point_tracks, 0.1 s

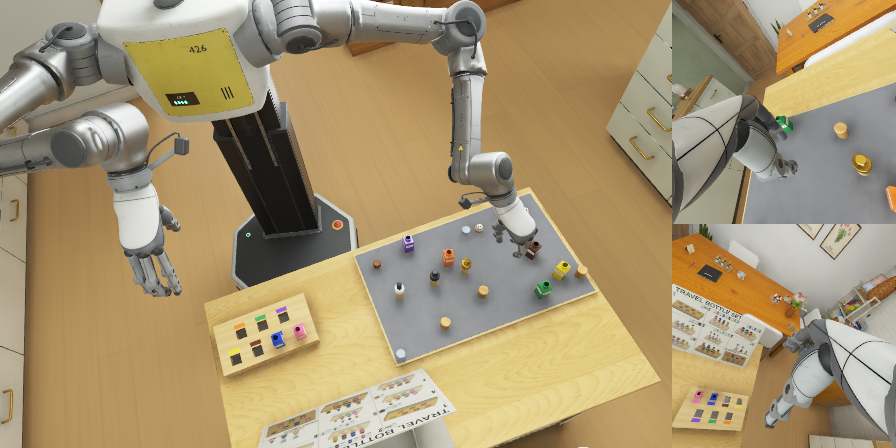R -278 56 833, 13 50 86, 5 86 -50, 104, tips 9 -10 133, 25 112 135, 7 113 135, -11 113 131. L 433 57 1214, 12 50 86, -63 -63 45, 22, tips 14 -24 134, 16 -77 136, 7 -47 80, -11 -44 71. Base. Camera 1253, -13 -50 -86
0: (140.9, 220.5, 0.730)
1: (177.9, 224.3, 0.864)
2: (169.6, 288.5, 0.802)
3: (0.009, -0.010, 0.133)
4: (0.025, 0.112, 0.135)
5: (0.007, 0.113, 0.135)
6: (-0.011, 0.113, 0.131)
10: (516.5, 221.7, 1.111)
11: (500.4, 240.1, 1.223)
12: (513.6, 251.0, 1.204)
13: (0.014, -0.024, 0.134)
14: (0.016, -0.077, 0.136)
15: (0.007, -0.047, 0.080)
16: (-0.011, -0.044, 0.071)
base: (0.000, 0.000, 0.000)

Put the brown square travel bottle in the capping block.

0: (140.8, 220.4, 0.730)
1: (177.8, 224.2, 0.864)
2: (169.5, 288.4, 0.802)
10: (536.8, 214.5, 1.116)
11: (519.0, 233.8, 1.228)
12: (532.8, 244.2, 1.209)
13: (0.014, -0.023, 0.134)
16: (-0.011, -0.044, 0.070)
